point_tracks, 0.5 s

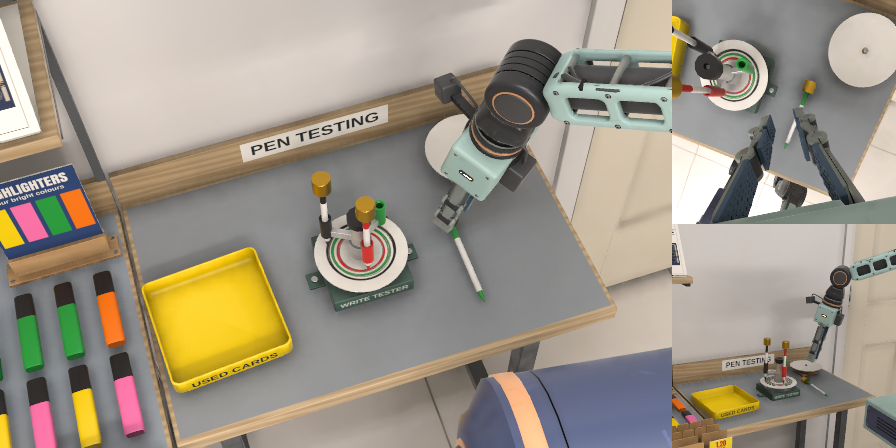R 148 -21 1239, -14 42 90, 60 -68 41, 28. Base. Camera 1159, -6 -56 -83
0: (481.0, 159.9, 1.131)
1: (443.5, 218.9, 1.229)
2: (465.0, 192.8, 1.249)
base: (0.000, 0.000, 0.000)

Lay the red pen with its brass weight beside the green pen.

0: (511.7, 162.8, 1.108)
1: (449.3, 216.4, 1.198)
2: (462.2, 186.0, 1.221)
